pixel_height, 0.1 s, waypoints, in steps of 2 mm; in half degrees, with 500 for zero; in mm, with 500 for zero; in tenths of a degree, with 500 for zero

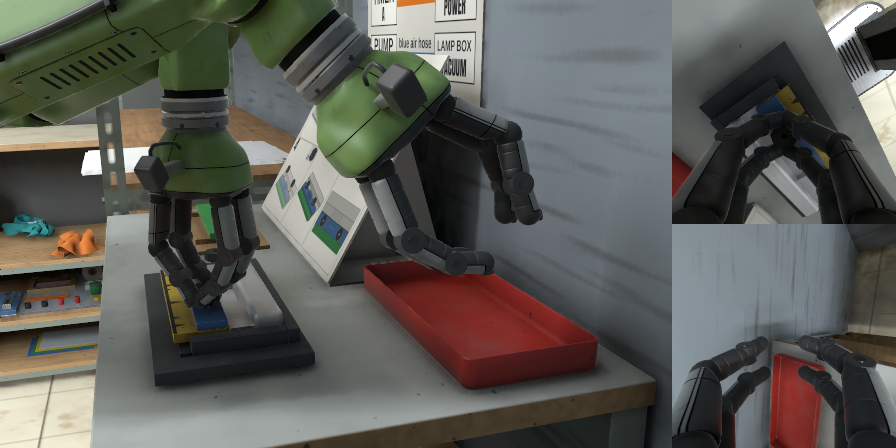R 106 133 488, 68 73 -2, -70 65 -29, 30, tips 18 -23 147, 18 23 147, -18 23 147, -18 -23 147. L -127 224 643, 0 100 0, -94 0 33, 0, tips 20 3 146, 18 -5 146, -18 -5 146, -18 4 146. Base. Camera 1155, 0 25 97, 100 2 0

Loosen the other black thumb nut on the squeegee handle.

R488230511500500499500i500500500m500500500r500500500 L205284466500434500500t498485492i500523487m500521488r500479488 B499500500
